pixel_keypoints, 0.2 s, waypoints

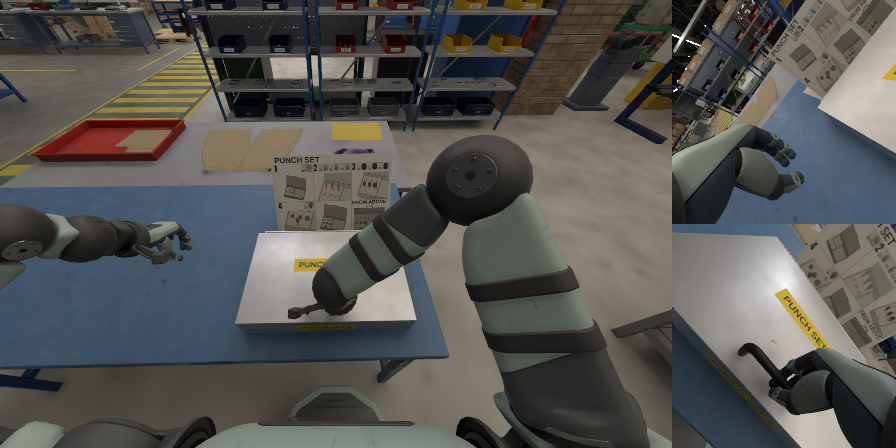R -11 223 575, 0 85 53, -2 -53 85, 0, tips 14 36 103, 21 45 105, 4 37 103, -8 36 47. L -364 65 529, -1 66 75, -1 75 -66, 16, tips 13 -25 104, 20 -53 105, 5 -54 106, -9 -34 55. Base. Head 0 49. Camera 685, 0 -66 -75

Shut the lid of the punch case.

R494578500495633499495623500t499497500i500503500m500504500r500500500 L316488499t500499500i500500500m500500500r500500500 B500500500
